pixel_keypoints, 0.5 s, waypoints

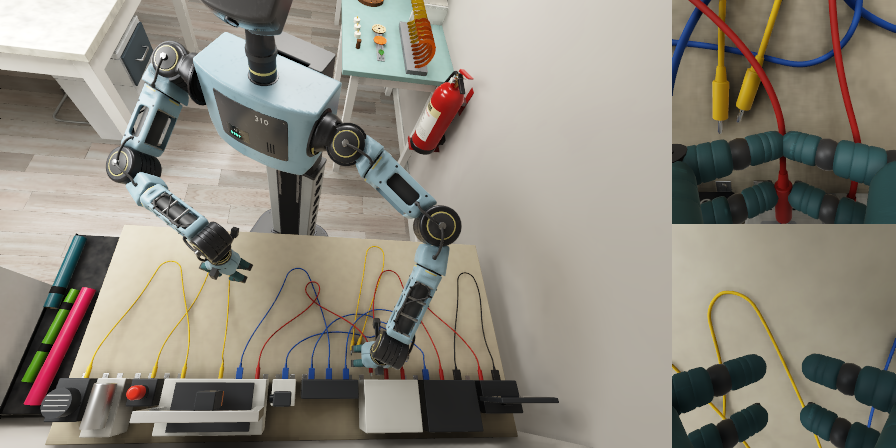R -309 139 885, -13 46 88, 95 30 -1, 20, tips 19 -18 109, 19 18 109, -19 18 109, -19 -18 109. L 98 394 901, -13 47 87, 99 6 11, 0, tips 19 5 108, 19 -6 107, -19 -11 108, -19 10 107. Base. Camera 984, 13 -45 -88

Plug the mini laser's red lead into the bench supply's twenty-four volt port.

R385548501385566501401574500t500500500i500501500m500500500r500500501 L541692499t500493495i500510493m500510493r500490493 B500500500
